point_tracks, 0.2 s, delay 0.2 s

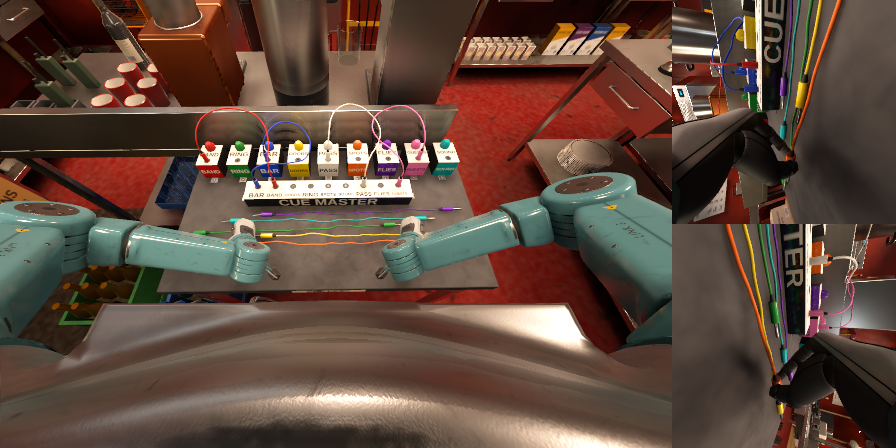R 248 41 635, 68 29 67, -8 -88 46, 1, tips 15 34 124, 16 58 126, 7 44 70. L -290 49 633, -69 32 65, -4 88 -47, 1, tips 15 -35 123, 16 -59 125, 7 -44 63. Base. Head 0 62. Camera 611, 0 -47 -88
0: (401.9, 225.4, 0.555)
1: (423.4, 241.0, 0.630)
2: (421.4, 234.1, 0.640)
3: (0.015, 0.034, 0.124)
4: (0.016, 0.058, 0.126)
5: (0.007, 0.044, 0.070)
10: (251.0, 227.3, 0.554)
11: (231.3, 243.7, 0.628)
12: (233.2, 236.8, 0.638)
13: (0.015, -0.035, 0.123)
14: (0.016, -0.059, 0.125)
15: (0.007, -0.044, 0.063)
base: (0.000, 0.000, 0.000)
head: (-0.001, 1.084)

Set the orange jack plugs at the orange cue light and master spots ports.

0: (418.8, 188.6, 0.495)
1: (431.2, 216.1, 0.579)
2: (429.8, 209.3, 0.589)
3: (0.016, 0.044, 0.121)
4: (0.017, 0.049, 0.123)
5: (0.007, 0.044, 0.065)
10: (235.5, 191.3, 0.494)
11: (225.4, 219.1, 0.577)
12: (226.6, 212.4, 0.587)
13: (0.015, -0.041, 0.122)
14: (0.017, -0.053, 0.123)
15: (0.007, -0.045, 0.063)
head: (-0.001, 1.081)
